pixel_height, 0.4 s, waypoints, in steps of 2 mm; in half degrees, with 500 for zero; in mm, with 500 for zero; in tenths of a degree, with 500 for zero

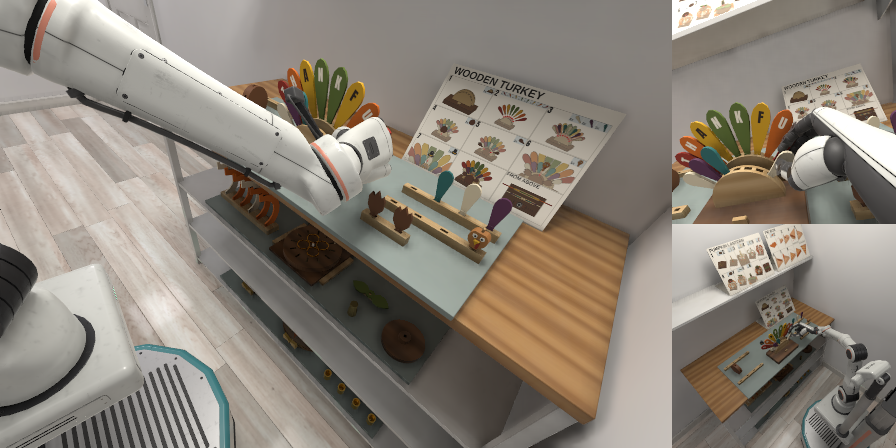R 49 297 614, -26 54 80, 86 -25 45, 14, tips 23 66 172, 30 102 178, 5 102 177, -14 57 94, -31 56 85. Base. Camera 1297, 8 65 76, 99 -12 0

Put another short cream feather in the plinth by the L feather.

R354140514500499500499t500500500i500501501m499500501r500500500l501500500 B500500500
